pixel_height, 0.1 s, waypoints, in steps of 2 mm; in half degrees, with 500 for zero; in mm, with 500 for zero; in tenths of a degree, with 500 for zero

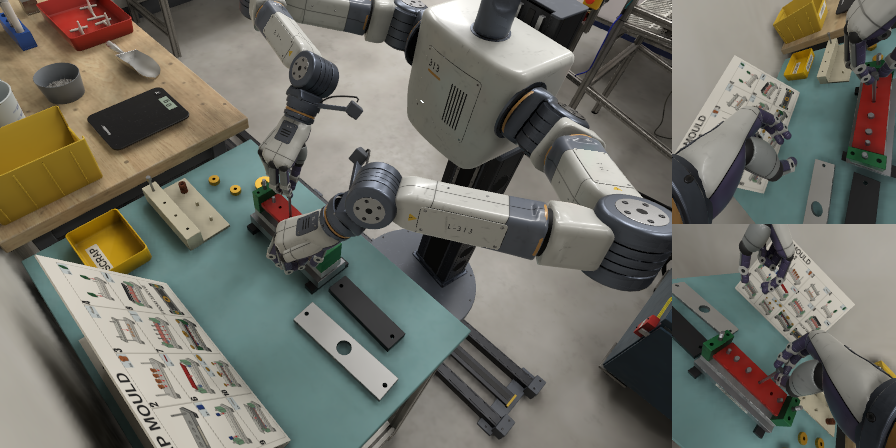R -64 671 604, -1 99 -10, -54 -9 -84, 1, tips 15 39 124, 25 58 126, 6 53 125, -10 43 56, -22 42 51. L -31 647 418, 0 100 0, 100 0 -4, 28, tips 15 -25 124, 23 -69 126, 6 -68 126, -10 -40 66, -22 -39 60. Base. Camera 1709, 4 79 61, 100 -5 0

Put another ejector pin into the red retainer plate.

R288188517502500500499t501510497i498492497m500499499r500499500l501498501 L300259531500500500501t500500500r500500500l500500500 B500500500
